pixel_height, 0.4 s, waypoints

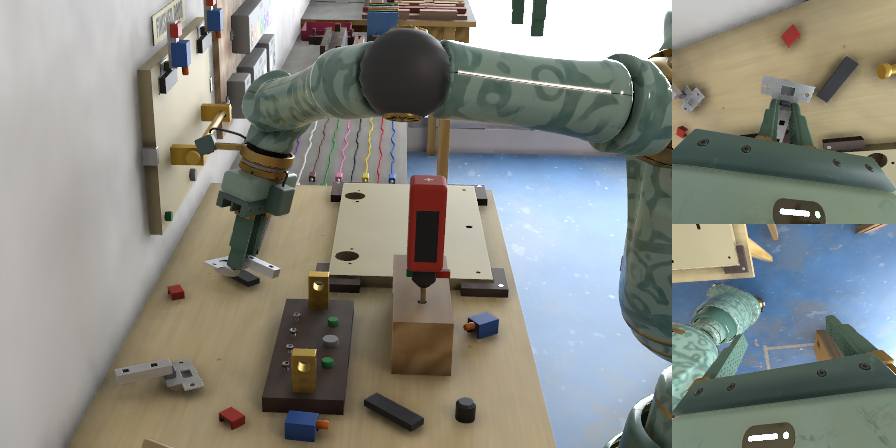R 340 312 1696, 0 100 -1, -10 1 99, 110. L -124 522 1150, -25 96 -10, 48 21 85, 15. Base. Camera 593, 0 38 92, 100 0 0

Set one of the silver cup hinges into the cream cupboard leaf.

R526022280 L270246071483590484485 B500500500
